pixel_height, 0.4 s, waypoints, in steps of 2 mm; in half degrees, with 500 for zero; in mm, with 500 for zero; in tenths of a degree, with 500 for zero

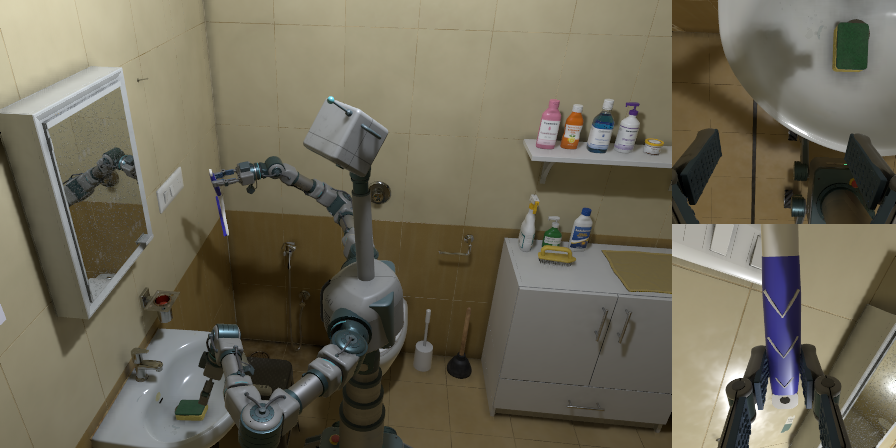R -425 838 1779, -95 10 -29, 31 39 -87, 24. L -358 1204 1131, -32 95 3, 11 1 99, 96. Base. Camera 2162, 1 50 87, 100 -1 0

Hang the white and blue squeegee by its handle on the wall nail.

R190154708463540505476 L208389478500500500501 B500500500
